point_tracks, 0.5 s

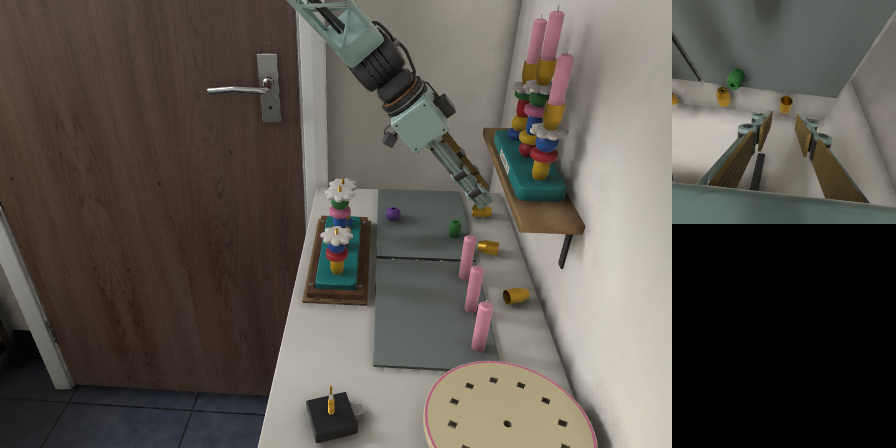R 291 -71 1089, 65 67 35, 11 -54 84, 47. Base. Camera 599, -1 -84 -54
0: (443.2, 145.7, 1.047)
1: (479.3, 196.3, 1.060)
2: (475.6, 180.5, 1.117)
base: (0.000, 0.000, 0.000)

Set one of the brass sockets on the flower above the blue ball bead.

0: (442.2, 157.2, 1.061)
1: (477.7, 207.1, 1.074)
2: (474.4, 190.7, 1.130)
